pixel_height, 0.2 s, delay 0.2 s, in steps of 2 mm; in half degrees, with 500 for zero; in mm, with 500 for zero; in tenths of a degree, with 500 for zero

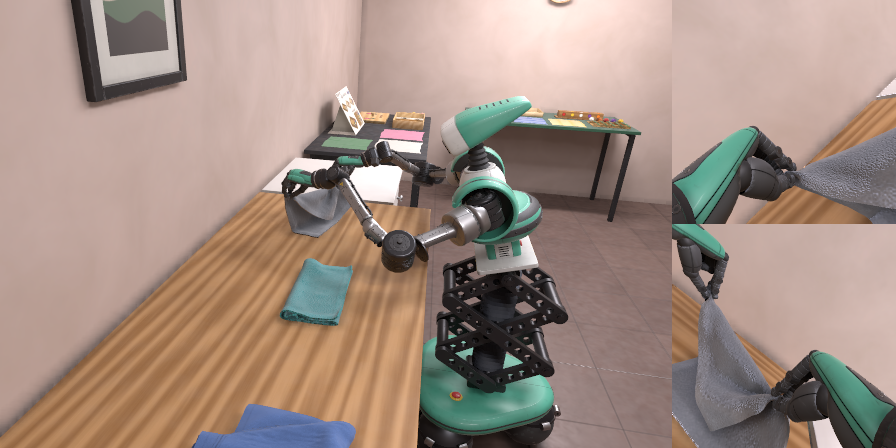R 17 591 1820, -45 89 5, -89 -45 12, 0, tips 15 36 126, 25 48 125, 4 50 125, -10 43 56, -22 42 51. L -141 568 1606, -50 82 27, 72 57 -40, 0, tips 15 -36 125, 25 -50 125, 2 -47 125, -10 -43 56, -22 -42 51. Base. Camera 1540, 1 39 92, 100 -3 0

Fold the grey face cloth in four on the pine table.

R328184466500502497500t503528489i496491497m501491495r499499500l500500500 L282195478501502502500t503476490i496510496m502508495r500500500l500500500
